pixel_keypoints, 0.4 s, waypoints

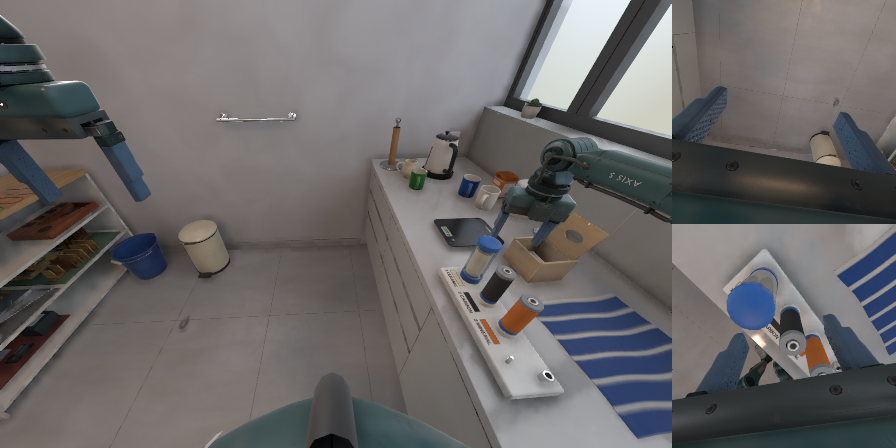R 450 30 562, 1 79 61, 93 22 -29, 78. L -321 -44 296, 0 79 62, -100 1 -1, 110. Base. Camera 602, 0 -79 -62

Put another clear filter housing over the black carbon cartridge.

R705454496656510497701523497 L175290490208449493306448493 B449508396
